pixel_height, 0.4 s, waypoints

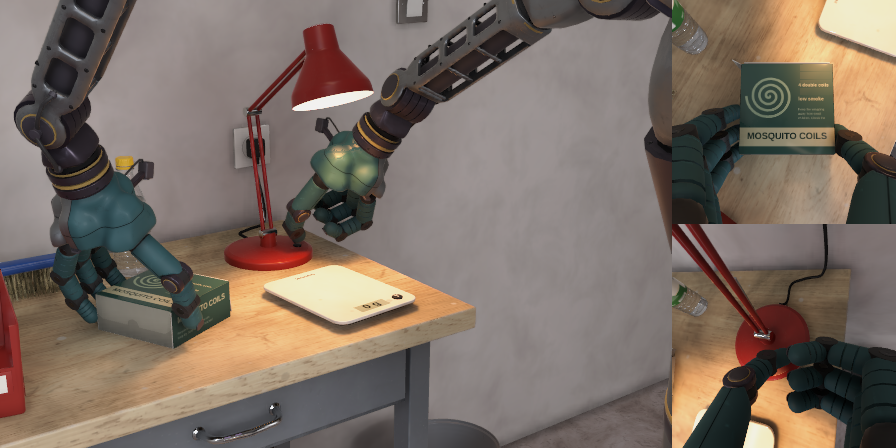R -71 527 1679, -56 78 27, 66 23 71, 0, tips 0 0 231, 37 18 173, 0 18 173, -37 18 173. L -301 528 1321, 20 91 36, 87 0 -50, 144, tips 0 92 232, 37 -81 234, 0 -81 234, -37 -80 234. Camera 578, 0 29 96, 100 1 0

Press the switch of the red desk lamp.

R300234042500500500500t500499502i500500500m500500500r500500500 L141302050500500500486t500492501i500505500m500505500r500505500
